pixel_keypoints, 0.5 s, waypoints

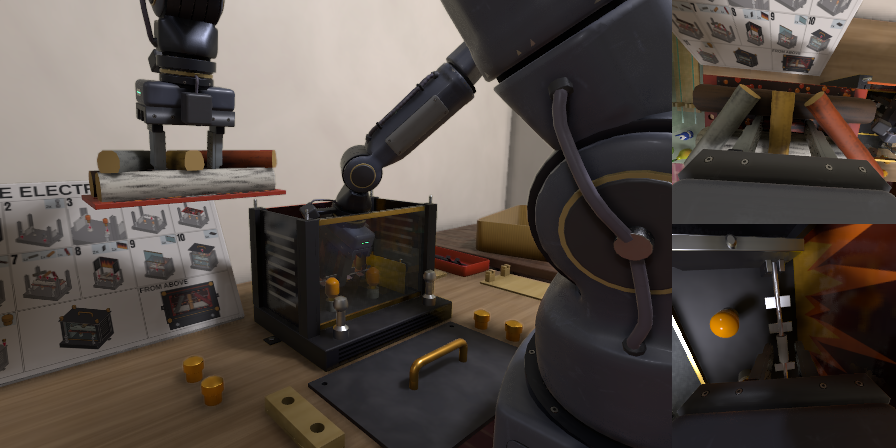R -3 100 773, -20 88 43, -58 -47 67, 30. L -202 -63 535, -12 94 33, 78 -12 61, 59. Base. Camera 311, -1 -98 -18

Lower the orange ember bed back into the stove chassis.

R513356459507457461493441463 L351290499377426494325430505 B500500500
